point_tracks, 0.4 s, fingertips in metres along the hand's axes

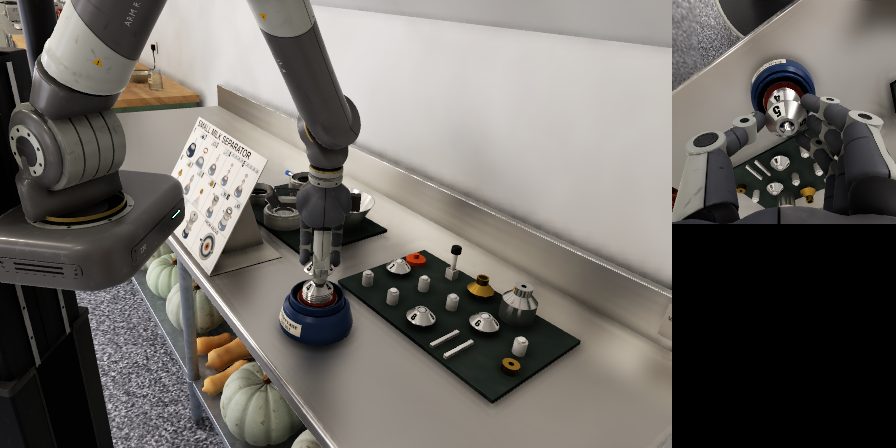R -30 78 930, -7 88 48, -3 -48 88, 54, tips 0 -37 176, 30 30 177, 0 41 179, -30 29 177. Base. Camera 620, 6 -90 -44
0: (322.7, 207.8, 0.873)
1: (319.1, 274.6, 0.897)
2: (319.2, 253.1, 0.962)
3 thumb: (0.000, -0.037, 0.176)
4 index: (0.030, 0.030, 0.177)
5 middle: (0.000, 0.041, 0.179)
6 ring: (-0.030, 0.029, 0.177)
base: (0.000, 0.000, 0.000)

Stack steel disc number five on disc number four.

0: (321.2, 226.8, 0.889)
1: (318.1, 289.5, 0.921)
2: (318.2, 271.7, 0.973)
3 thumb: (0.000, -0.030, 0.174)
4 index: (0.030, 0.029, 0.177)
5 middle: (0.000, 0.030, 0.177)
